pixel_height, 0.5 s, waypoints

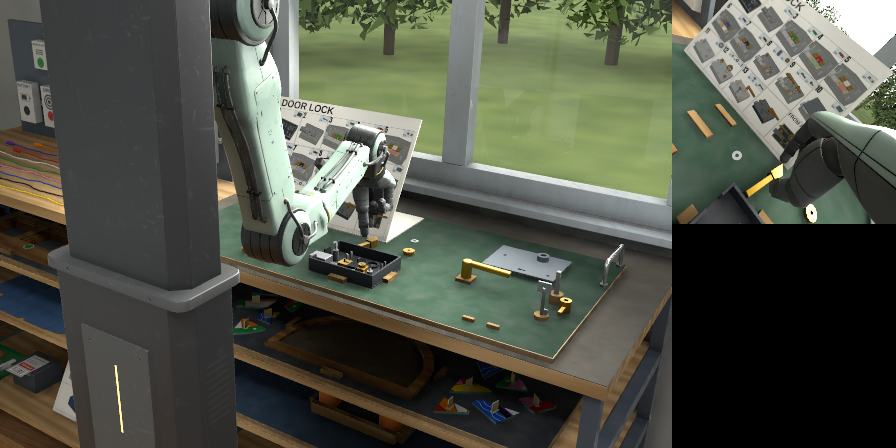R 81 664 1675, 0 100 3, 29 -3 96, 16, tips 19 32 149, 20 81 150, 8 52 90, -13 48 79. Base. Camera 735, 0 37 93, 100 -1 0

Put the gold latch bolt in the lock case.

R367223071499568500500t500500500i500500500m500500500r500501499 B500500500
